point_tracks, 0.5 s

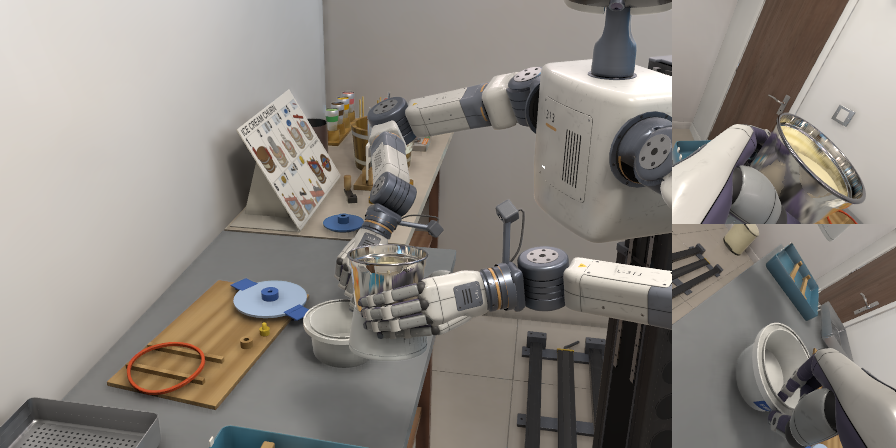R 37 151 1490, -27 87 41, -34 31 -89, 4, tips 16 33 124, 16 57 126, 7 45 63, -10 43 56, -22 41 51. L 70 103 1098, -81 15 57, 55 -13 82, 87, tips 19 8 124, 19 -95 125, 3 -93 126, -13 -97 122, -28 -94 107. Base. Camera 799, -3 -92 -40
0: (372.2, 247.9, 1.441)
1: (356.3, 299.0, 1.501)
2: (352.4, 304.0, 1.479)
3: (0.016, 0.033, 0.124)
4: (0.016, 0.057, 0.126)
5: (0.007, 0.045, 0.063)
6: (-0.010, 0.043, 0.056)
7: (-0.022, 0.041, 0.051)
10: (460.8, 287.5, 1.030)
11: (402.5, 288.3, 1.142)
12: (364.7, 304.2, 1.054)
13: (0.019, 0.008, 0.124)
14: (0.019, -0.095, 0.125)
15: (0.003, -0.093, 0.126)
16: (-0.013, -0.097, 0.122)
17: (-0.028, -0.094, 0.107)
base: (0.000, 0.000, 0.000)

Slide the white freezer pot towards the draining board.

0: (372.4, 245.7, 1.439)
1: (357.8, 295.3, 1.506)
2: (351.1, 303.7, 1.470)
3: (0.016, 0.022, 0.124)
4: (0.015, 0.071, 0.125)
5: (0.007, 0.043, 0.070)
6: (-0.010, 0.040, 0.059)
7: (-0.021, 0.038, 0.054)
10: (446.6, 289.7, 1.062)
11: (389.5, 293.2, 1.168)
12: (356.6, 304.7, 1.092)
13: (0.017, -0.044, 0.123)
14: (0.020, -0.066, 0.124)
15: (0.004, -0.075, 0.124)
16: (-0.013, -0.091, 0.122)
17: (-0.027, -0.090, 0.108)
